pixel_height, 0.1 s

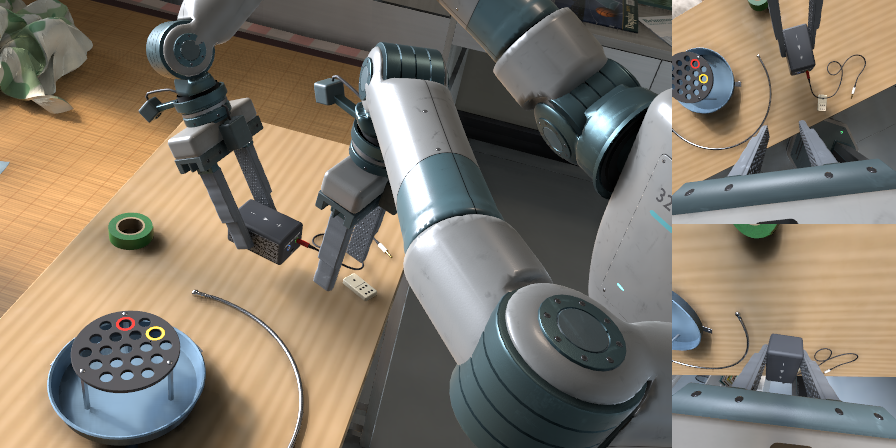R -29 685 824, 44 87 -25, 50 -1 86, 55. L 80 607 679, -10 99 9, 59 -1 81, 56. Camera 755, 7 63 78, 99 -12 0

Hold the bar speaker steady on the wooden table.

R259246053499516500490 L331261117500514502500
